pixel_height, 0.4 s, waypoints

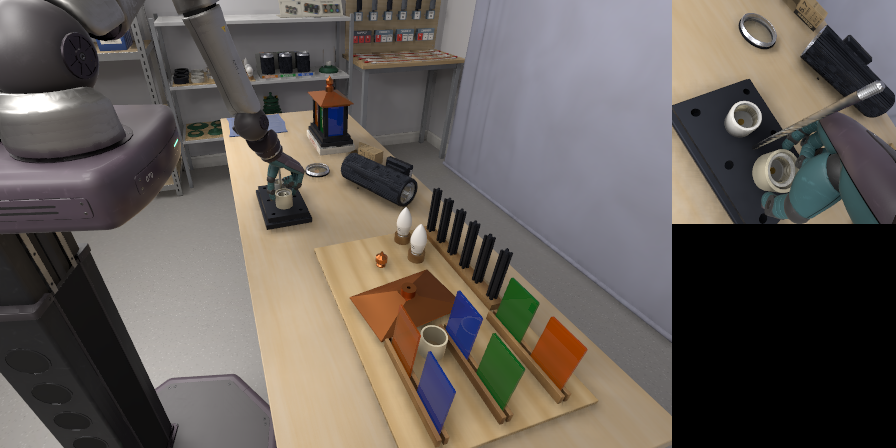R -142 508 892, -11 99 -10, 72 14 68, 36, tips 15 11 124, 15 82 125, 6 43 73, -10 40 64, -22 39 56. Base. Camera 578, 0 56 83, 100 -1 0

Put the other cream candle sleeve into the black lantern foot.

R284164158500496500504t500498500i500503500m500500500r500500502l500500502 B500500500
